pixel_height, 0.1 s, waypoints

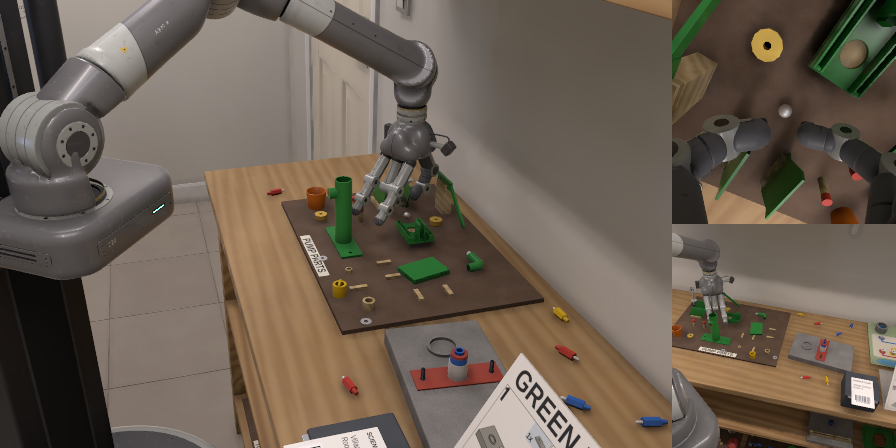R 148 624 1321, 1 100 -1, -71 0 -70, 20, tips 0 -23 158, 30 123 159, 0 21 160, -30 125 157. Camera 675, 0 46 89, 100 0 0

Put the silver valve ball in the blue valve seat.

R407200049501499499499t500500500i500502498m500500500r500499500
